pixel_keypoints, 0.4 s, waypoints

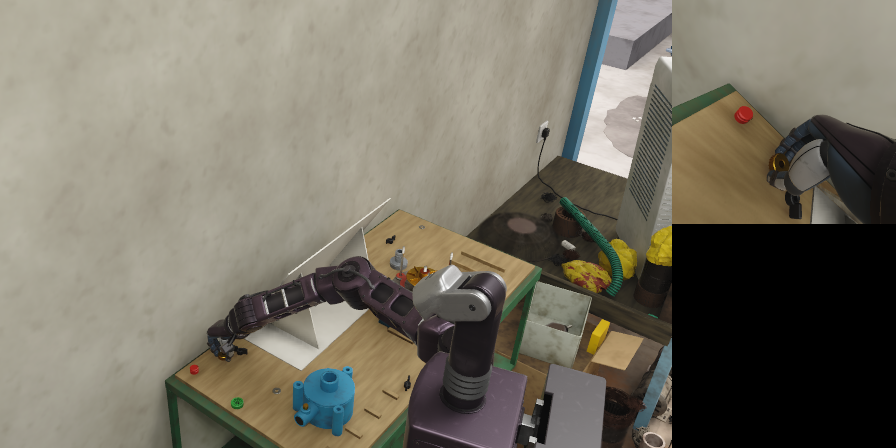R -269 308 1731, 1 80 60, -79 -36 49, 20, tips 13 22 104, 18 54 105, 3 54 106, -11 49 102, -24 50 92. Base. Camera 1238, 5 -84 -54

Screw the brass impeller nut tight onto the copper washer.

R381633498390692500383685496t500511497i499494498m501495499r500500500l500500500 B500500500
